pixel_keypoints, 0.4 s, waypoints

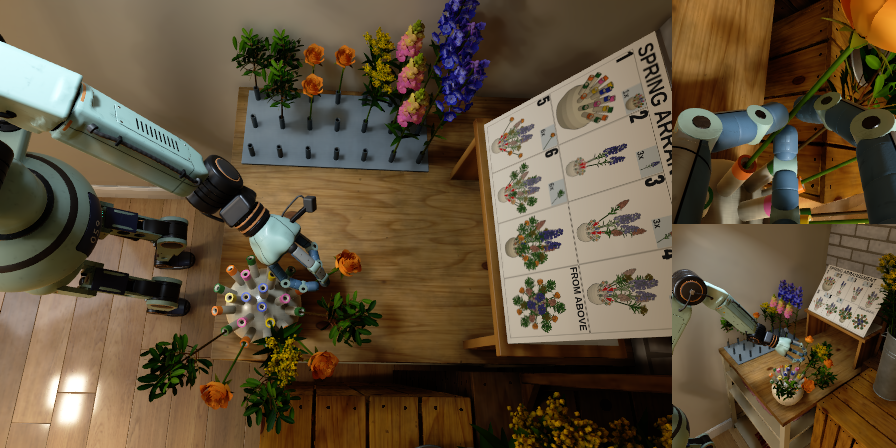R -31 99 786, 68 65 35, -27 66 -71, 9, tips 0 -6 142, 12 9 147, -14 9 147. Base. Camera 955, 4 -32 -95

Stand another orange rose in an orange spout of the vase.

R432519509481575505478587513t500511493i497491497m502492497 B500500500
